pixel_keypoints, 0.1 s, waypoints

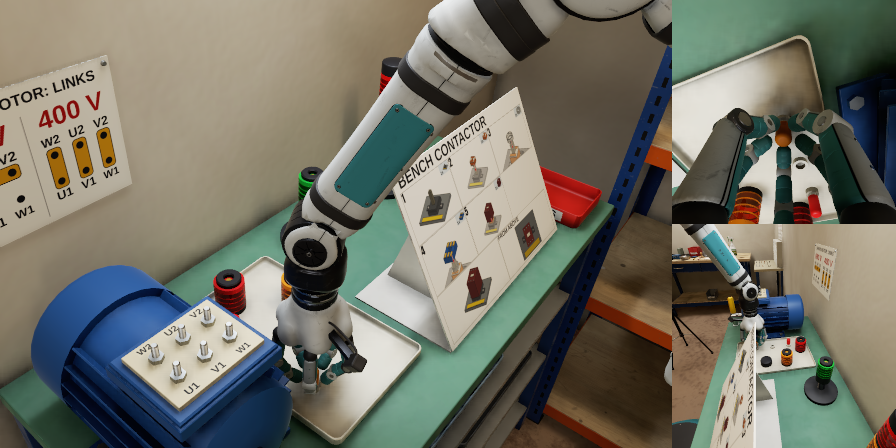R -34 209 870, -4 79 61, -93 -25 27, 26, tips 0 -21 147, 20 -6 147, 12 17 147, -13 18 147, -21 -7 147. Camera 737, 4 -79 -61

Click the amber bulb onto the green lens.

R477631502488724504464712501t500505500i495502500m496495500r504495500l505502500
